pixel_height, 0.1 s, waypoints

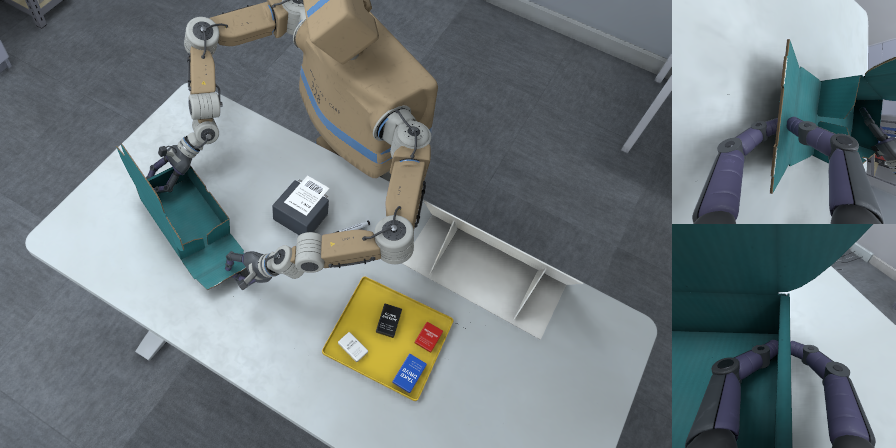R -444 1568 1070, -67 58 -47, -57 0 82, 5, tips 0 -11 145, 0 10 145. L -196 1565 806, -67 70 24, -54 -69 49, 0, tips 0 10 142, 0 -6 142. Base. Camera 1602, 5 85 52, 100 -5 0

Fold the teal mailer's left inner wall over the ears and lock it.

R151187029499500502496t500507496i500488494 L229268032495507505522t500509504i500485506 B500500500
